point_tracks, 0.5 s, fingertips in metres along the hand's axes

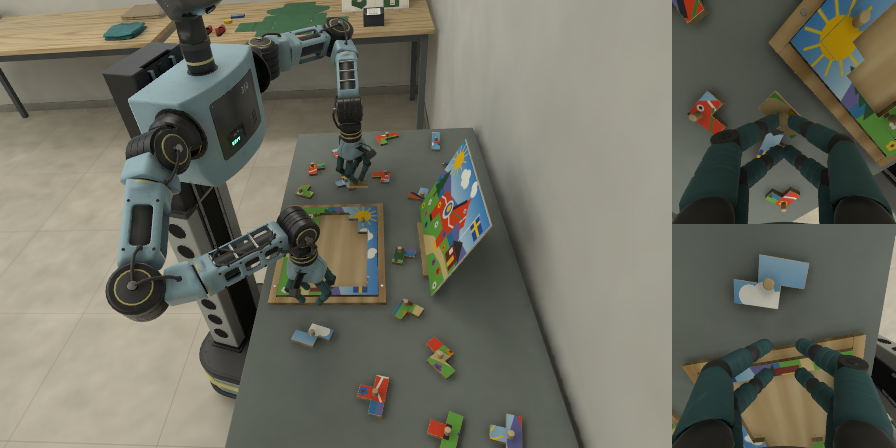R -54 160 1022, 9 69 72, -97 -11 23, 24, tips 18 -20 131, 19 20 131, -19 20 131, -19 -20 131. L 54 -144 1331, 8 74 67, -75 49 -45, 6, tips 19 11 131, 19 -12 131, -19 -6 128, -19 6 128. Base. Camera 855, -8 -74 -67
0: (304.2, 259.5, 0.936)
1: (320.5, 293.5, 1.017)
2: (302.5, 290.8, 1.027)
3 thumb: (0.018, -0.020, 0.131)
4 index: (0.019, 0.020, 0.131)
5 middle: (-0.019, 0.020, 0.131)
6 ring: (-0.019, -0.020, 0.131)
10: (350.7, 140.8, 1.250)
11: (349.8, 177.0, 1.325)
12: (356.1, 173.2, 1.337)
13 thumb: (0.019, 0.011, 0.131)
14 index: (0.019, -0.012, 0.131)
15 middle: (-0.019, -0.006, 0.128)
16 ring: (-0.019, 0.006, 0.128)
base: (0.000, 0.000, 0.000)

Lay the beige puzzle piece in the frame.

0: (303.8, 282.5, 0.907)
1: (320.5, 318.2, 0.983)
2: (301.3, 316.9, 0.990)
5 middle: (-0.019, 0.019, 0.131)
10: (318.7, 174.1, 1.142)
11: (323.2, 211.9, 1.214)
12: (323.4, 207.2, 1.229)
13 thumb: (0.019, 0.000, 0.126)
14 index: (0.019, 0.007, 0.123)
15 middle: (-0.019, 0.003, 0.124)
16 ring: (-0.019, -0.005, 0.123)
